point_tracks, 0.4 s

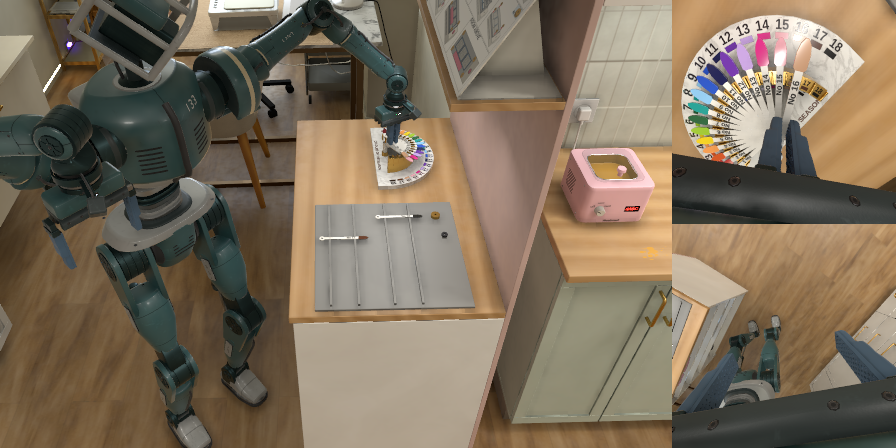R -376 27 986, 1 73 68, -68 50 -53, 110. L 174 -260 1886, 0 73 68, -89 31 -33, 7. Base. Camera 1191, -1 -73 -68
0: (80.6, 181.5, 0.905)
1: (136.8, 219.5, 1.021)
2: (65.2, 260.9, 0.952)
10: (393.9, 105.1, 1.805)
11: (387.8, 139.9, 1.881)
12: (395.2, 137.5, 1.890)
base: (0.000, 0.000, 0.000)

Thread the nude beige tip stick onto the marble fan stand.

10: (393.9, 107.0, 1.810)
11: (388.8, 141.3, 1.888)
12: (394.3, 139.6, 1.895)
